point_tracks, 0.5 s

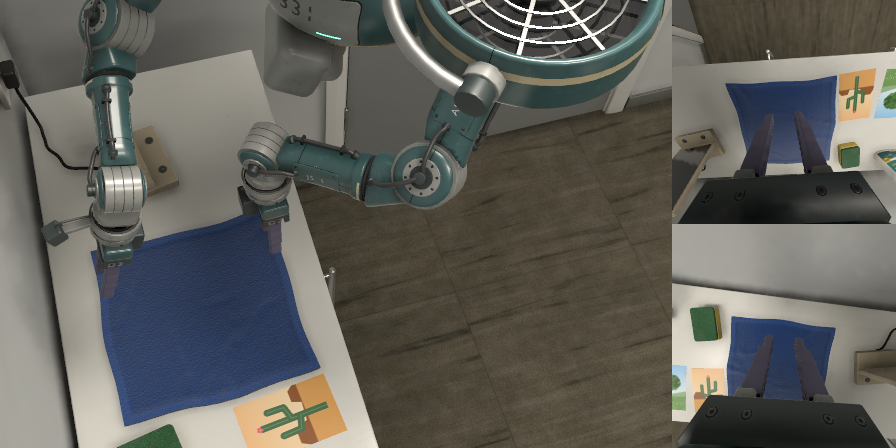R -342 81 1377, -28 55 79, -31 -83 47, 30. L -98 17 1419, -2 50 87, 31 83 -47, 30. Camera 1439, 2 -50 -87
0: (111.3, 233.8, 1.283)
1: (106.9, 292.5, 1.366)
2: (100.3, 263.2, 1.389)
10: (267.3, 192.4, 1.315)
11: (275.2, 248.1, 1.407)
12: (266.0, 220.6, 1.430)

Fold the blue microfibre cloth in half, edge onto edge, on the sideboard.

0: (118.6, 252.2, 1.330)
1: (114.0, 307.9, 1.413)
2: (107.4, 279.3, 1.436)
10: (269.2, 211.5, 1.361)
11: (276.8, 264.2, 1.453)
12: (267.9, 237.3, 1.477)
